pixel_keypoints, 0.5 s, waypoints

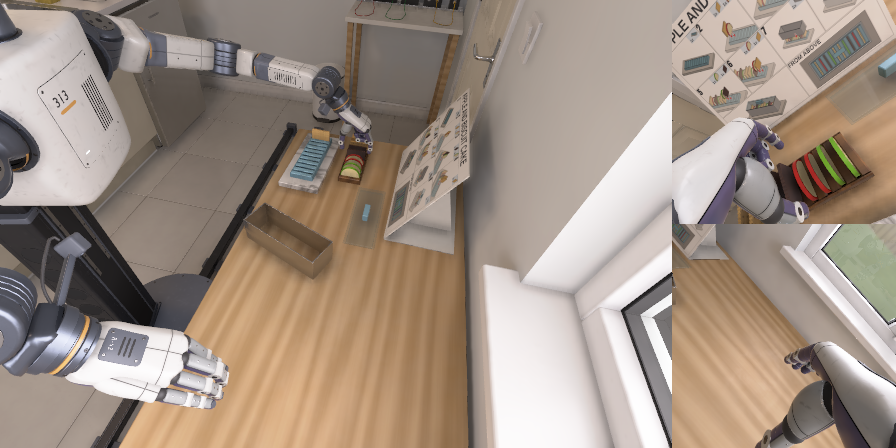R -215 201 460, -3 67 74, 100 -1 5, 96, tips 15 -12 123, 21 106 124, 4 106 125, -13 107 122, -28 104 102. L 64 -246 1109, -4 67 74, -97 -20 13, 50, tips 15 -2 124, 15 -91 125, 6 -44 74, -10 -40 66, -21 -39 60. Base. Camera 732, 3 -67 -74

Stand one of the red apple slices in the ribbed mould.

R306664500 L521342512508389511528394511t500501500i500500500m500500500r500500500l500500499 B500500500
